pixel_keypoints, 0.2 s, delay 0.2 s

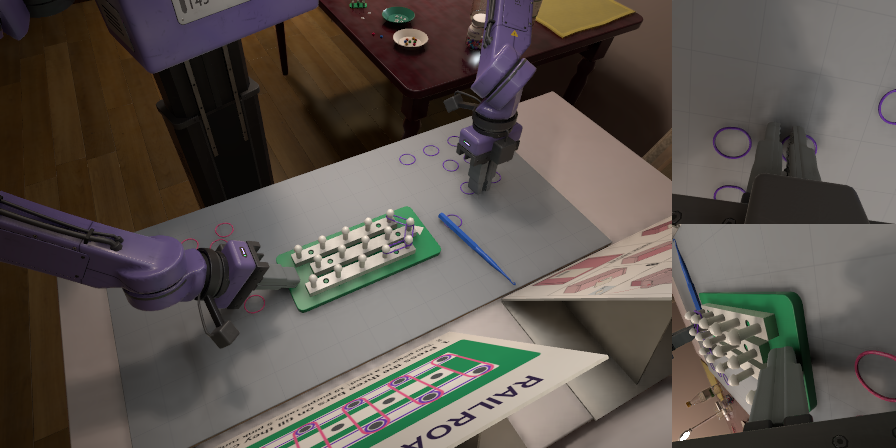R -74 84 669, 72 12 69, -55 70 46, 0. L 269 -76 800, 7 70 71, -90 35 -25, 9. Base. Camera 612, -1 -61 -79

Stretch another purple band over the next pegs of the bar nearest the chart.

R386578512458575511449589513 L653359503637443503647438501 B500500500
